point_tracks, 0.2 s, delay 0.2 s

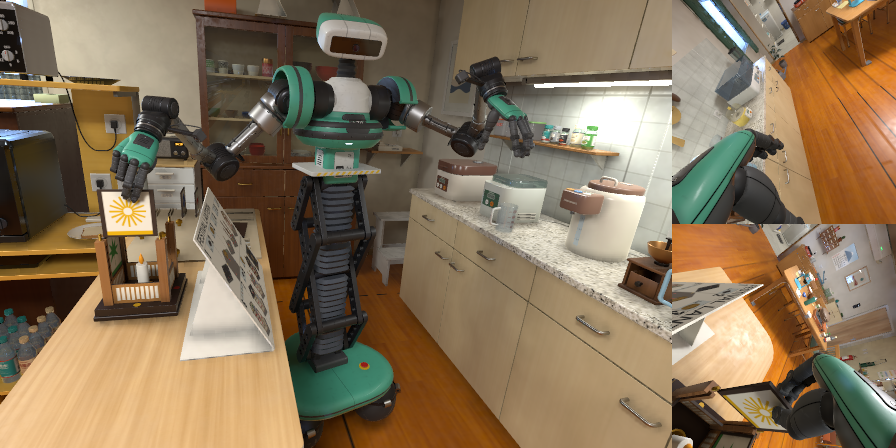R -450 -65 831, -40 90 17, 27 29 -92, 1, tips 15 37 124, 23 53 125, 6 53 125, -10 43 56, -22 42 51. L 423 -194 974, -6 95 32, -47 -31 83, 96, tips 15 12 123, 21 -106 124, 4 -106 125, -13 -107 122, -28 -104 102. Base. Camera 1367, 6 -95 -32
0: (148.2, 142.8, 0.811)
1: (132.0, 192.7, 0.840)
2: (129.9, 194.7, 0.821)
3: (0.015, 0.037, 0.124)
4: (0.023, 0.053, 0.125)
5: (0.006, 0.053, 0.125)
6: (-0.010, 0.043, 0.056)
7: (-0.022, 0.042, 0.051)
10: (508.0, 99.3, 0.936)
11: (480.7, 145.0, 1.022)
12: (518.0, 151.4, 0.926)
13: (0.015, 0.012, 0.123)
14: (0.021, -0.106, 0.124)
15: (0.004, -0.106, 0.125)
16: (-0.013, -0.107, 0.122)
17: (-0.028, -0.104, 0.102)
base: (0.000, 0.000, 0.000)

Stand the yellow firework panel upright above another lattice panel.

0: (148.7, 150.5, 0.815)
1: (132.7, 199.9, 0.845)
2: (130.7, 202.0, 0.827)
3: (0.015, 0.048, 0.121)
4: (0.022, 0.047, 0.123)
5: (0.005, 0.047, 0.122)
6: (-0.011, 0.043, 0.055)
10: (508.0, 99.4, 0.936)
11: (480.8, 145.1, 1.022)
12: (518.1, 151.4, 0.926)
